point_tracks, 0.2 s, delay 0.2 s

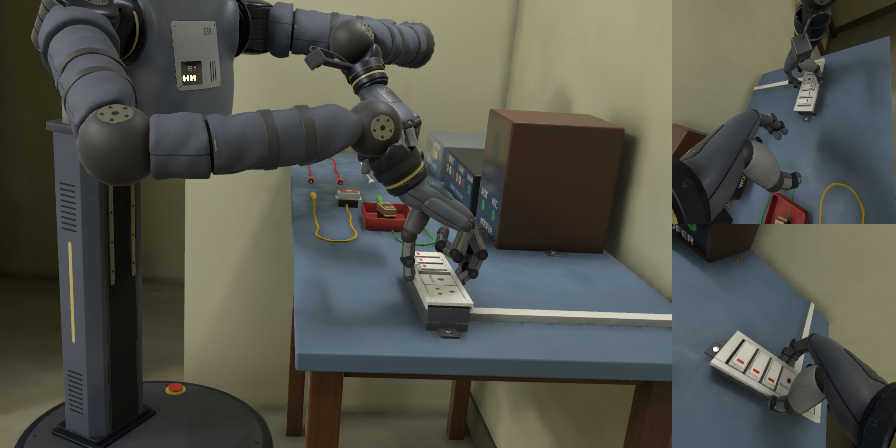R 140 66 1021, -5 96 27, 100 4 7, 54, tips 15 9 124, 24 78 125, 7 78 125, -10 43 56, -22 42 51. L 78 -85 1202, -6 96 28, -71 -24 66, 62, tips 15 -8 124, 23 -85 125, 7 -85 126, -10 -40 66, -22 -39 60. Base. Camera 391, 6 -96 -29
0: (445.7, 185.6, 0.990)
1: (410.7, 270.6, 1.019)
2: (464.0, 272.3, 1.024)
3: (0.015, 0.009, 0.124)
4: (0.024, 0.078, 0.125)
5: (0.007, 0.078, 0.125)
6: (-0.010, 0.043, 0.056)
7: (-0.022, 0.042, 0.051)
10: (389.6, 95.0, 1.168)
11: (364.5, 165.2, 1.229)
12: (403.1, 175.2, 1.174)
13: (0.015, -0.008, 0.124)
14: (0.023, -0.085, 0.125)
15: (0.007, -0.085, 0.126)
16: (-0.010, -0.040, 0.066)
17: (-0.022, -0.039, 0.060)
base: (0.000, 0.000, 0.000)

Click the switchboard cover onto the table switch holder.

0: (445.5, 187.5, 0.990)
1: (416.1, 272.4, 1.020)
2: (458.8, 273.7, 1.024)
3: (0.019, 0.046, 0.116)
4: (0.022, 0.060, 0.122)
5: (0.006, 0.059, 0.120)
6: (-0.011, 0.042, 0.057)
10: (389.7, 94.9, 1.168)
11: (364.5, 165.1, 1.229)
12: (403.2, 175.2, 1.175)
13: (0.014, -0.007, 0.124)
17: (-0.022, -0.039, 0.059)
